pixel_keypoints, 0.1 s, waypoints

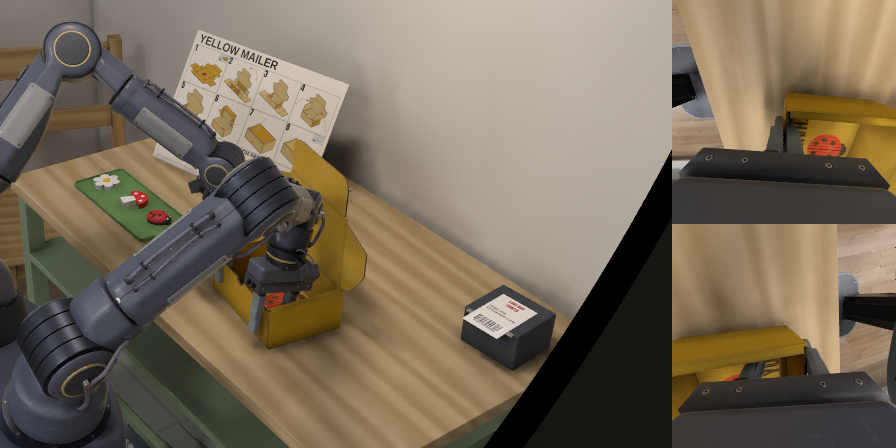R -117 173 1886, -24 91 35, -80 2 -60, 48. L -207 91 1986, -5 86 51, 85 -23 47, 3. Base. Camera 1161, 7 -86 -51

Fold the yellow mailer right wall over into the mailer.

R452566498450658494419660496 L385488505388571503380573505 B499500500
